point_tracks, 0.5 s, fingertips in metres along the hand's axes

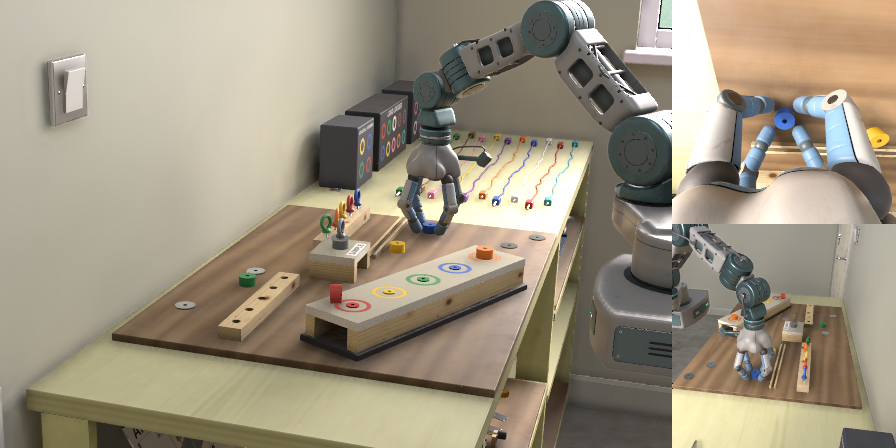R 184 -3 2111, -3 96 28, -86 12 -50, 43, tips 0 -31 158, 30 0 157, 0 31 158, -31 0 157. Base. Camera 614, 3 -96 -28
0: (432.7, 161.5, 2.078)
1: (442.4, 219.8, 2.127)
2: (416.2, 223.6, 2.096)
3 thumb: (0.000, -0.031, 0.158)
4 index: (0.030, 0.000, 0.157)
5 middle: (0.000, 0.031, 0.158)
6 ring: (-0.031, 0.000, 0.157)
base: (0.000, 0.000, 0.000)

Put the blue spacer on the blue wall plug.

0: (433.0, 161.6, 2.078)
1: (439.6, 220.3, 2.123)
2: (419.6, 223.2, 2.099)
3 thumb: (0.000, -0.021, 0.158)
4 index: (0.022, 0.000, 0.158)
5 middle: (0.000, 0.023, 0.158)
6 ring: (-0.023, 0.000, 0.157)
